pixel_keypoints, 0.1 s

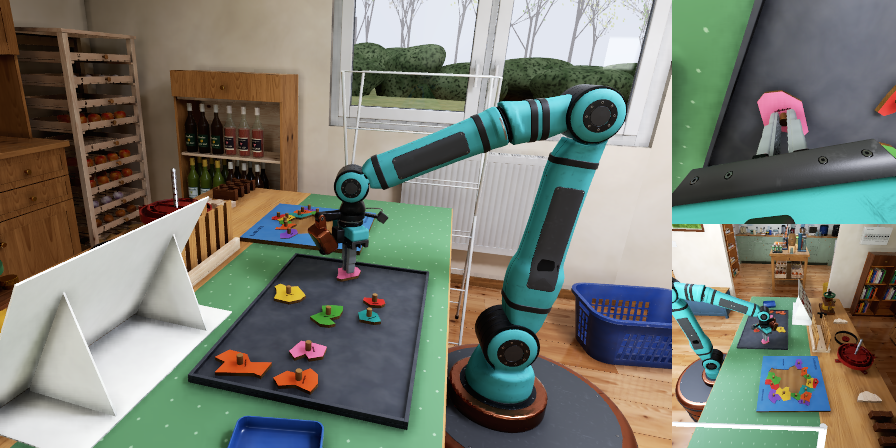R 33 112 1160, -3 94 34, 45 31 -84, 10. Camera 527, 4 -94 -33

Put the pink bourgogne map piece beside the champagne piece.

R513486499510548495513553502
